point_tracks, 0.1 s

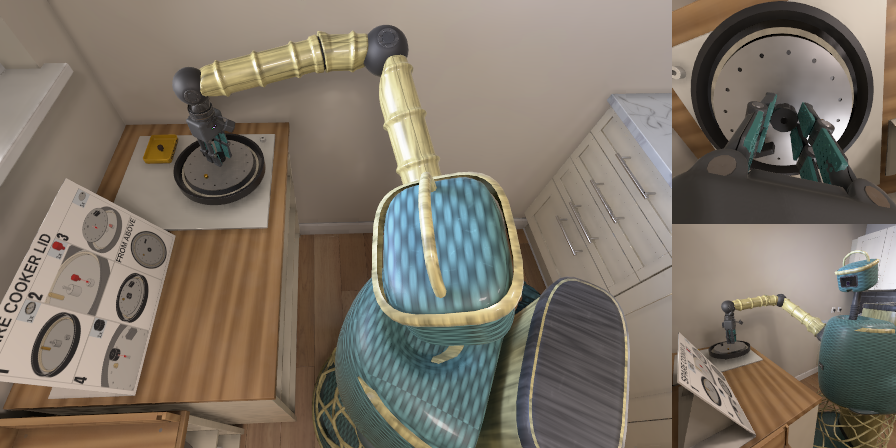R -352 -209 1034, 0 55 84, -52 71 -47, 31. Base. Camera 1672, 1 -55 -84
0: (205.1, 121.6, 0.933)
1: (223.2, 148.2, 1.046)
2: (211.6, 158.7, 1.022)
base: (0.000, 0.000, 0.000)

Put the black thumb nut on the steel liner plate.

0: (203.8, 121.3, 0.936)
1: (218.5, 151.0, 1.041)
2: (214.0, 155.1, 1.032)
